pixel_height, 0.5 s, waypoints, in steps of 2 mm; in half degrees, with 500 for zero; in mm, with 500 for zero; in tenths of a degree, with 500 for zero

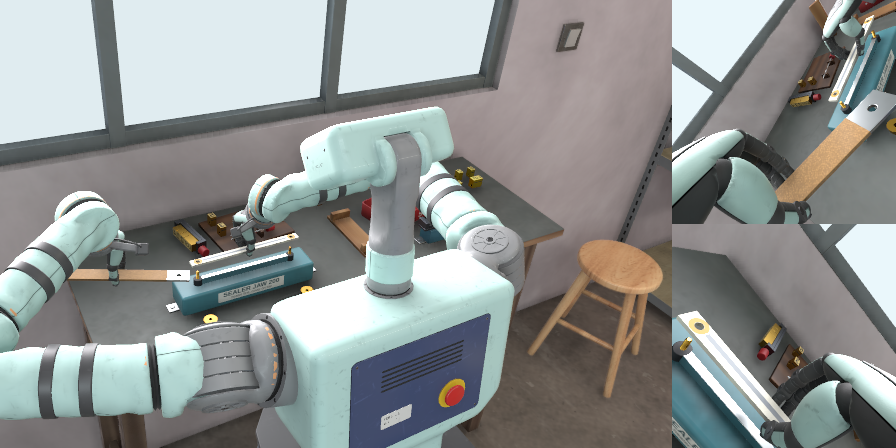R -113 828 1119, 4 100 3, -53 0 85, 13, tips 13 26 104, 18 52 105, 4 52 106. L -319 754 916, 0 100 0, 12 0 -99, 24, tips 13 -21 104, 18 -57 106, 3 -57 105. Base. Camera 1787, 5 56 83, 100 -9 0

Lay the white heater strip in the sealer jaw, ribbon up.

R245253471499501501487t500512496i500494498m500495498 L116272516500500500485t501489497i500507499m500504499 B500500500
